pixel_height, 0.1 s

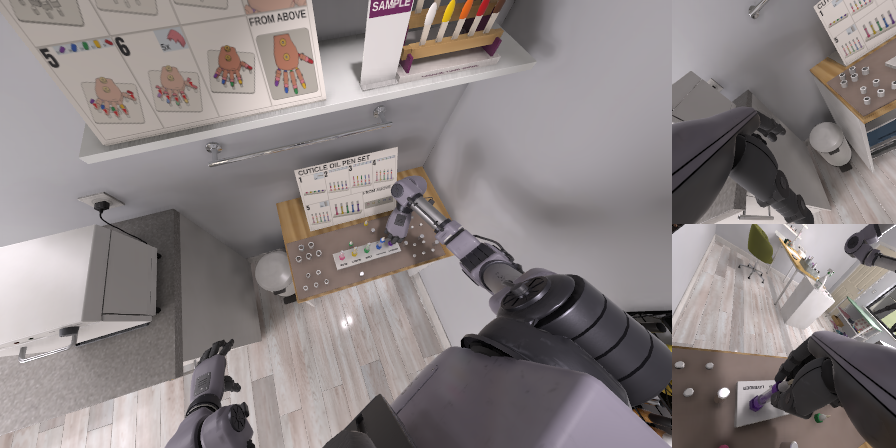R 241 839 312, 0 100 0, -31 0 -95, 11, tips 15 33 125, 22 60 126, 5 57 126, -11 40 65, -27 38 58. L -290 731 -113, 0 100 0, 41 0 -91, 96, tips 15 12 123, 26 -105 124, 5 -106 125, -16 -106 122, -40 -102 103. Base. Camera 960, 0 92 40, 100 0 0

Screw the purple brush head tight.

R395235121500503500489t501513496i499493498m500493497r500500497l500499498 L231364230t500500500 B500500500
